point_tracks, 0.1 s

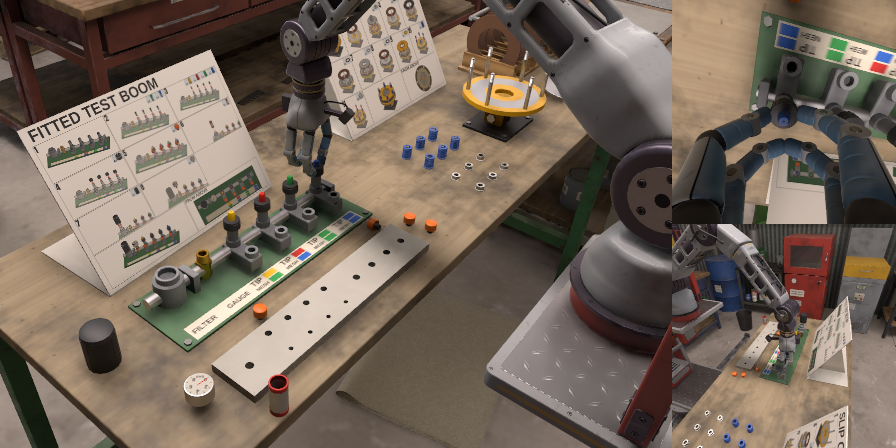R -55 -119 1268, -3 80 60, -41 54 -73, 22, tips 18 -18 146, 18 19 146, -18 5 140, -18 -5 140. Base. Camera 1576, 3 -79 -61
0: (307.6, 106.2, 1.196)
1: (311.8, 156.9, 1.283)
2: (302.2, 166.9, 1.253)
3: (0.018, -0.018, 0.146)
4: (0.018, 0.019, 0.146)
5: (-0.018, 0.005, 0.140)
6: (-0.018, -0.005, 0.140)
base: (0.000, 0.000, 0.000)

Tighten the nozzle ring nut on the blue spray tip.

0: (310.7, 104.6, 1.201)
1: (315.5, 158.1, 1.280)
2: (304.1, 162.1, 1.267)
3: (0.019, 0.015, 0.127)
4: (0.018, -0.025, 0.118)
5: (-0.018, -0.023, 0.122)
6: (-0.018, 0.023, 0.122)
